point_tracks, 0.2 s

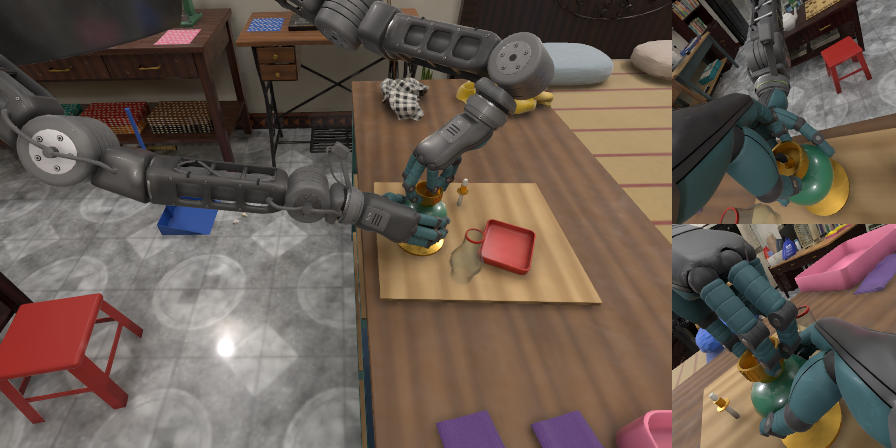R 161 -23 671, 69 -9 72, 64 53 -55, 71, tips 15 4 125, 21 91 125, 3 90 125, -12 84 122. L 163 -60 634, 3 70 71, 92 -29 25, 39, tips 16 -22 124, 25 -75 125, 5 -75 124, -10 -40 61. Base. Camera 541, -2 -71 -70
0: (383.7, 215.2, 0.585)
1: (403.9, 198.2, 0.697)
2: (442.7, 223.5, 0.646)
3: (0.015, 0.004, 0.125)
4: (0.021, 0.091, 0.125)
5: (0.003, 0.090, 0.125)
6: (-0.012, 0.084, 0.122)
10: (441.2, 126.5, 0.549)
11: (443.4, 183.6, 0.642)
12: (414.4, 192.7, 0.627)
13: (0.016, -0.022, 0.124)
14: (0.025, -0.075, 0.125)
15: (0.005, -0.075, 0.124)
16: (-0.010, -0.040, 0.061)
base: (0.000, 0.000, 0.000)

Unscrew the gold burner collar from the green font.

0: (383.7, 214.8, 0.585)
1: (406.8, 199.9, 0.693)
2: (439.4, 221.1, 0.650)
3: (0.018, 0.052, 0.115)
4: (0.020, 0.061, 0.122)
5: (0.005, 0.073, 0.123)
10: (440.1, 126.7, 0.551)
11: (435.0, 182.3, 0.647)
12: (421.7, 195.0, 0.624)
13: (0.019, -0.058, 0.111)
14: (0.022, -0.054, 0.120)
15: (0.006, -0.057, 0.119)
16: (-0.010, -0.041, 0.059)
